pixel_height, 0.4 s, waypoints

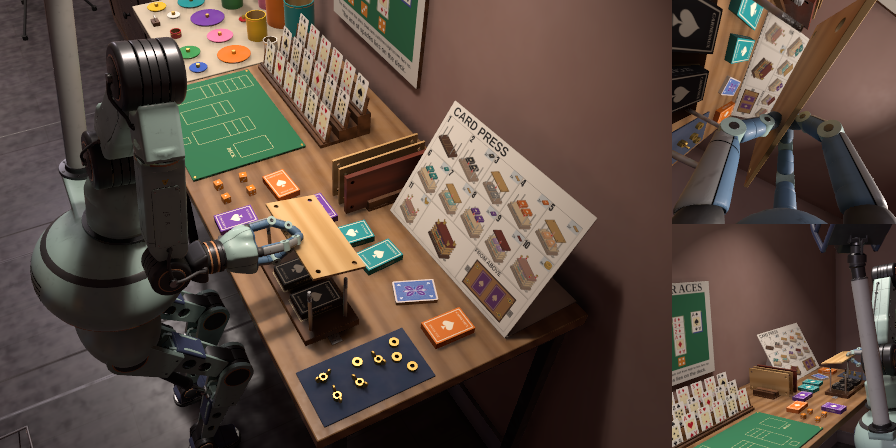R -78 907 871, 88 16 45, 14 -99 6, 0, tips 0 -11 145, 6 5 144, -4 5 145. Base. Camera 1079, 0 71 71, 100 0 0

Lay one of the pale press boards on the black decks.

R284249157509501490534t500528480i470481472m530480469 B500500500
